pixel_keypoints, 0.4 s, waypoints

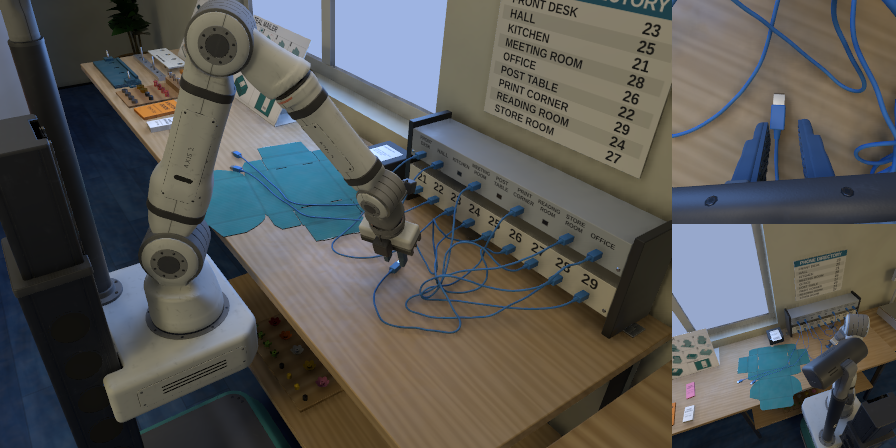R 125 71 1173, 20 56 80, 87 28 -41, 25. Base. Camera 745, 0 -84 -55

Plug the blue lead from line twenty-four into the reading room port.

R546514527548555524565566521 B500500500
